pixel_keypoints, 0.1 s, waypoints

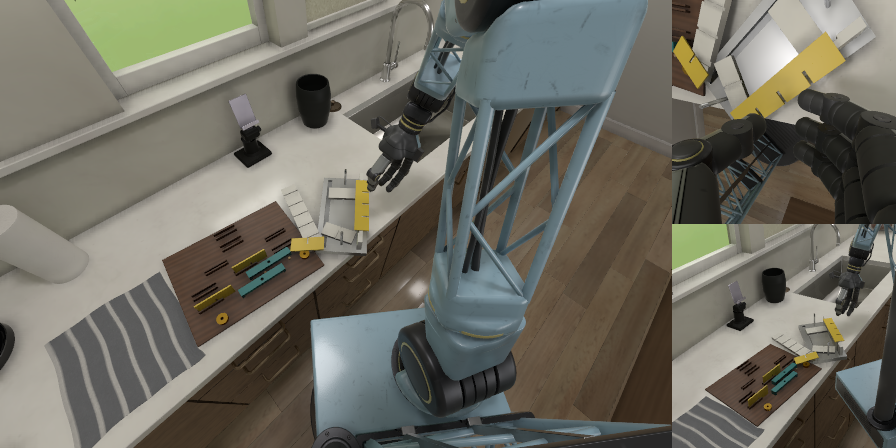R 127 -125 813, -31 65 70, 66 -38 65, 29, tips 0 -31 176, 30 22 178, 0 22 178, -30 22 178. Camera 1677, 0 -56 -83

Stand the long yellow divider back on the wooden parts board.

R570391501540437503549437494t500502500i500500500m500501501r500500500
